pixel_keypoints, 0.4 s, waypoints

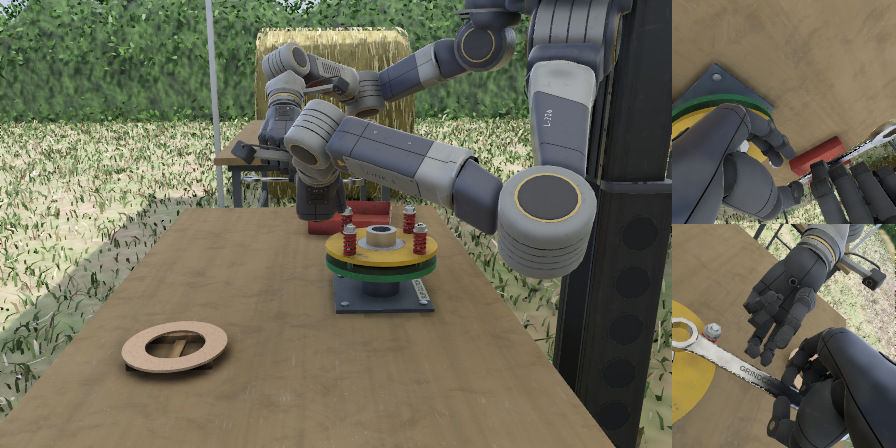R -75 -70 1014, 0 98 22, 2 22 -98, 4, tips 17 33 106, 19 60 108, 7 44 67, -10 42 59, -21 40 54. L -43 -64 972, -2 -28 96, -1 -96 -28, 23, tips 15 -28 124, 21 -66 126, 4 -66 125, -9 -32 64, -18 -28 72. Base. Camera 424, -1 -96 -28

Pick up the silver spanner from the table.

R455335501457438499456441504t500502498i501495497m500500500r500500500l500500500 L472469500474425500474459499t500500500i500499500m500500500r499495496l501498493 B500500500
